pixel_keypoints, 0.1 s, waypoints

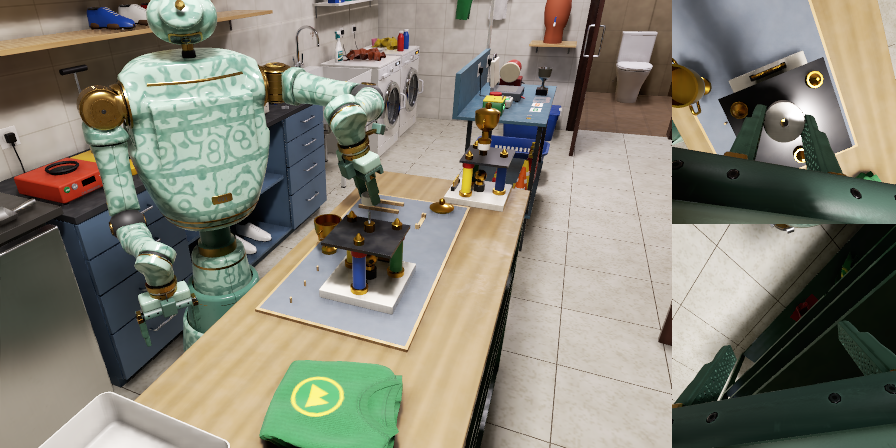R -403 266 1188, 3 88 46, 86 -26 44, 110. L 78 -66 1129, 28 76 58, 53 39 -76, 38. Base. Camera 1581, -3 -89 -46

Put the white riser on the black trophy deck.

R328599500 L518401494536471498526460490 B500501500
